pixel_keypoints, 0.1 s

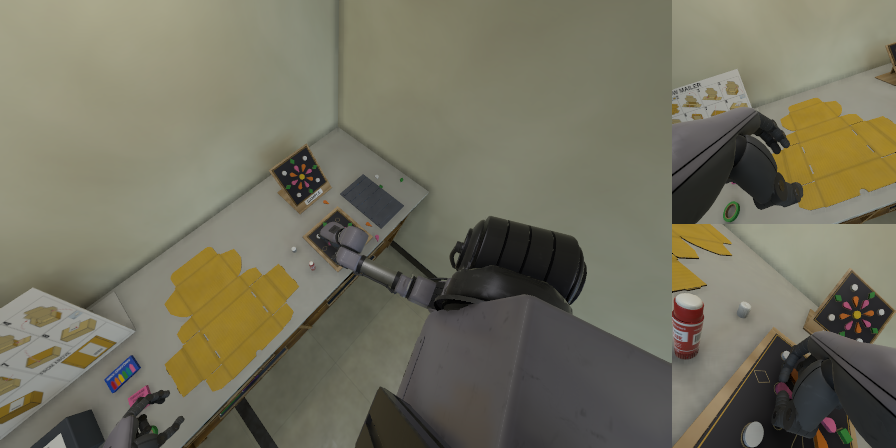R -26 76 924, 0 42 91, -73 -62 29, 5, tips 15 30 108, 22 55 110, 5 45 63, -12 42 56, -28 39 51. L -383 427 514, 23 17 96, 76 58 -28, 50, tips 15 -14 124, 23 -79 125, 5 -79 125, -11 -41 66, -27 -38 59. Base. Head -60 65. Camera 1660, 0 -43 -90

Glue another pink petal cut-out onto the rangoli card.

R492509497496530495490521499t500498500i500502500m500500500r500500500l500500500 L271838499t500500500i500501500m500499500r500500499l500500500 B500500500
